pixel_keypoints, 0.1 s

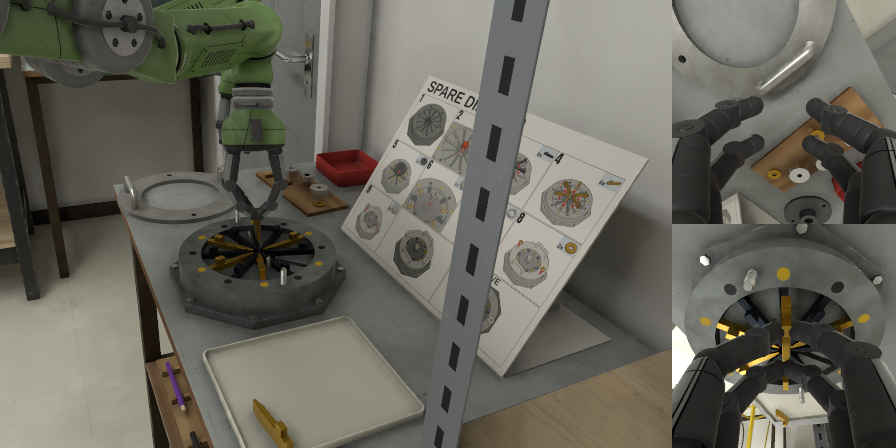R -121 -21 884, 0 99 16, 98 -4 21, 2, tips 18 -6 146, 18 11 146, -18 4 145, -18 -5 145. L -176 -157 1107, -6 89 44, 23 -42 88, 34, tips 18 25 147, 18 -25 147, -18 -25 147, -18 25 147. Base. Camera 472, 6 -89 -44

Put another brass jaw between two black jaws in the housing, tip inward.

R418364501414485503426484501t500522487i500468481m500473482r500528482 L406279499410369497402380502t500500500i500500500m500499500r500500500 B500500500
